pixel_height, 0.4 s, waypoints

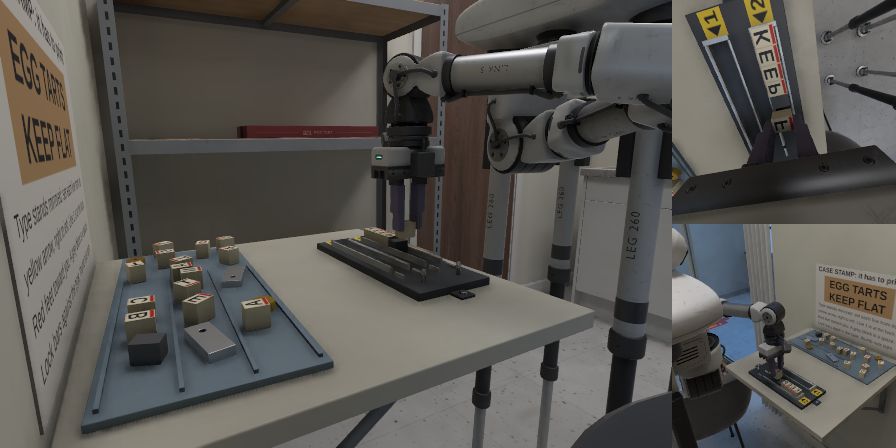R 114 126 637, 0 100 0, 88 0 47, 25. Base. Camera 194, 0 20 98, 100 2 0

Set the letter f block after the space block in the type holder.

R407226059500500500490 B500500500
